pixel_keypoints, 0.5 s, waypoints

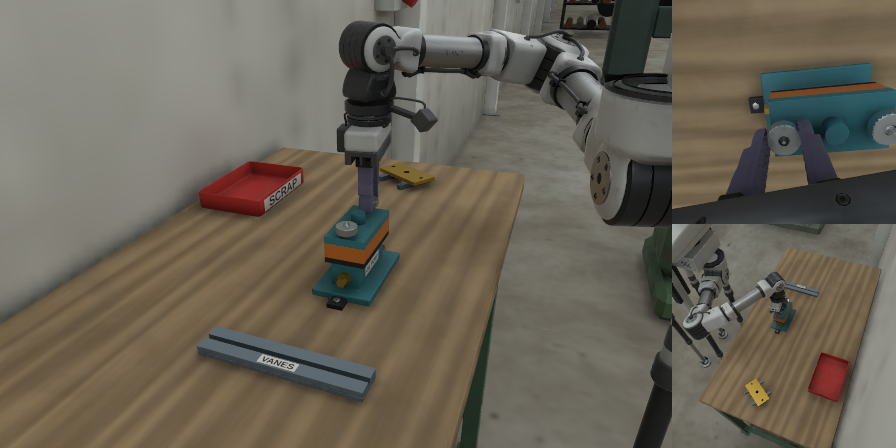R 50 -38 827, 2 90 43, -26 42 -87, 28. Base. Camera 1316, -2 -90 -43

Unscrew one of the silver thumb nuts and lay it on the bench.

R532347500526460481536464518 B500500500
